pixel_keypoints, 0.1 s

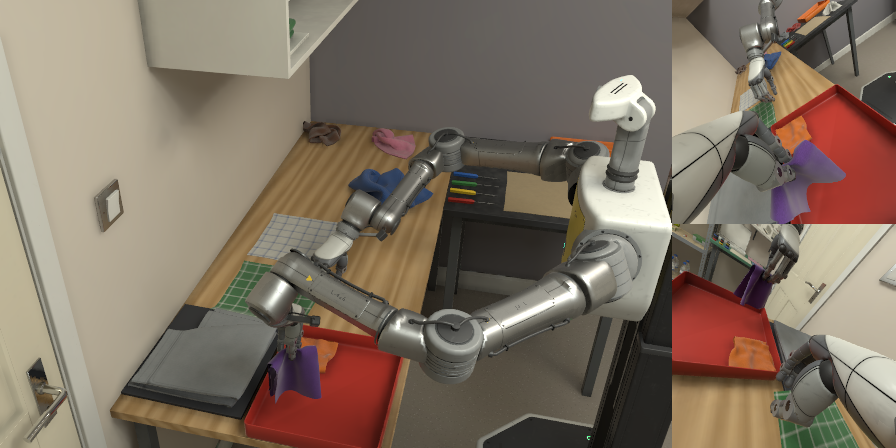R -22 170 1780, -11 90 42, -72 22 -66, 27, tips 15 29 134, 25 72 135, 6 72 135, -11 73 132. L -93 273 1474, -1 88 47, -16 47 -87, 0, tips 17 -40 135, 24 -55 136, 5 -54 136, -11 -52 131. Base. Camera 1195, 0 -85 -53

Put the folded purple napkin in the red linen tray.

R493543489494599491479608487t500500500i500501500m500500500r500500500 L454632500453707496455698496t504469486i497519492m500510495r500500500 B500500500
